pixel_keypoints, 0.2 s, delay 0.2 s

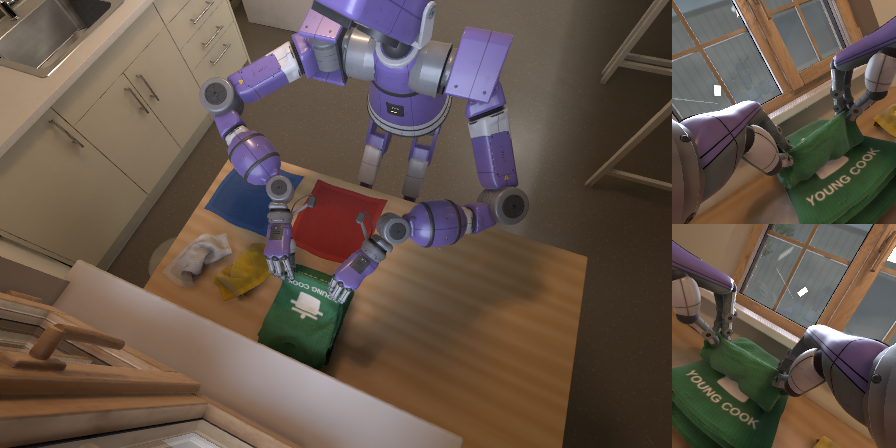R -122 132 911, 14 86 50, -18 52 -84, 0, tips 20 36 124, 22 53 127, 4 50 127, -12 47 122. L -6 172 881, -38 68 63, 55 -38 74, 1, tips 14 -35 124, 22 -50 126, 3 -51 127, -13 -48 122. Base. Camera 1816, -8 -44 -90

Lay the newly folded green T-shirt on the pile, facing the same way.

R446516520457566522456571530t501544474i495468483m502484490r500500500 L517556521501592523498596530t508457475i495529484m502518489r500501500 B500500500
